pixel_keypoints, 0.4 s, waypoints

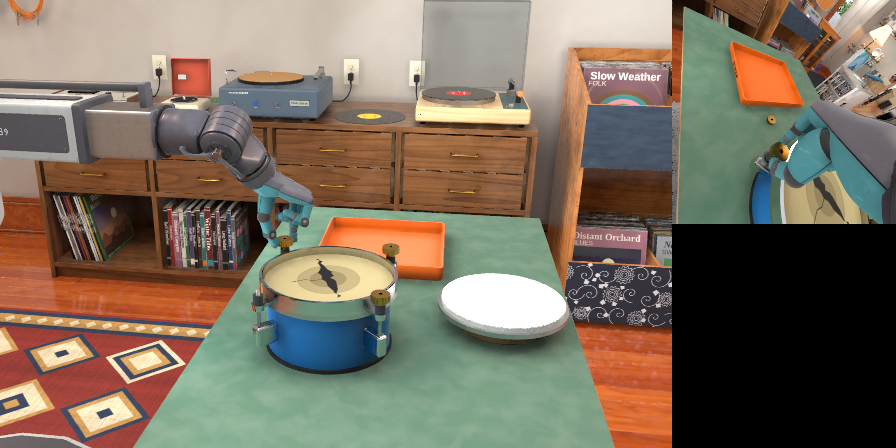R -87 23 1229, 0 94 35, 81 -20 55, 5, tips 16 28 122, 16 63 122, 7 32 72, -8 28 66, -17 31 57. Base. Camera 592, 0 -94 -35

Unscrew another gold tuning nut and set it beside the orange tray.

R448416498446518498452512500t500514495i502485496m500500497r500501498l500500501 B500500500
